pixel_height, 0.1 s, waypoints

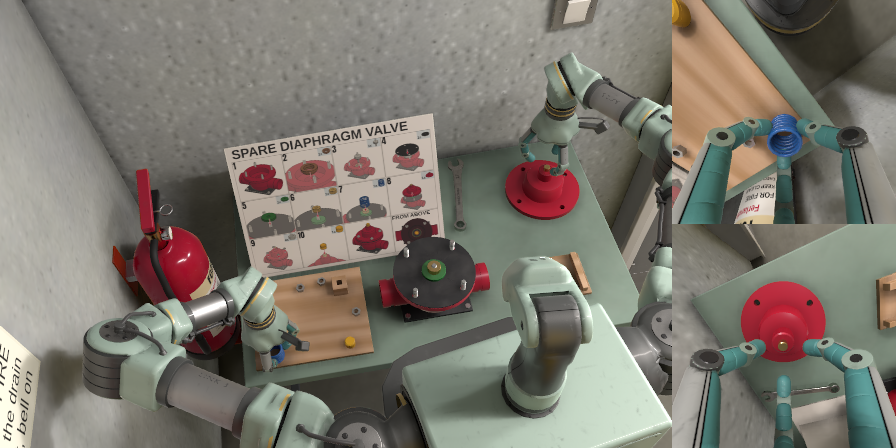R 345 1190 966, 0 100 0, -69 0 -73, 49, tips 0 -32 146, 28 17 146, -28 16 146. L -250 1269 578, 0 100 0, -3 0 -100, 33, tips 0 25 146, 20 -12 146, -22 -12 146. Camera 1307, -8 82 57, 100 10 0

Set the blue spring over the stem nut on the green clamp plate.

R547158117500500500499t500500500i500500500m500500500 L269334102500500500485t500490496i487508494m513507495
